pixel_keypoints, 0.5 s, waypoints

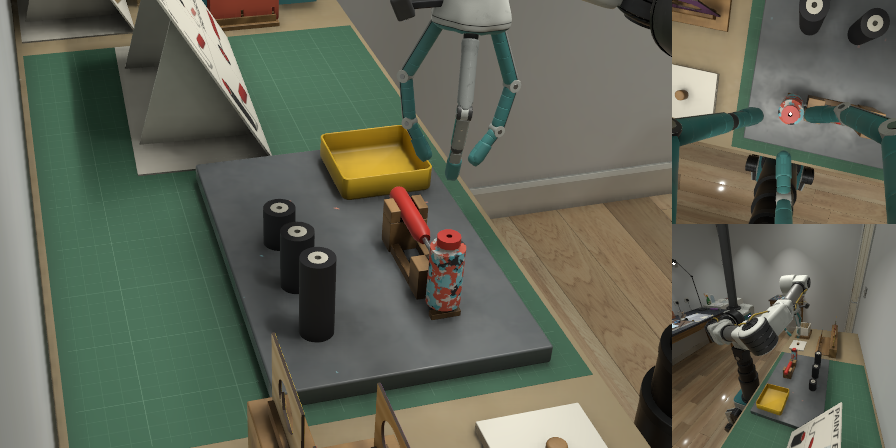R 121 -70 1175, -8 89 46, 5 -45 89, 45, tips 0 -29 199, 25 14 200, -25 14 200. Camera 831, 2 -83 -56

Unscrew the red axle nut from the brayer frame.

R618283508606456521611413514t500499501i500500500m500500500
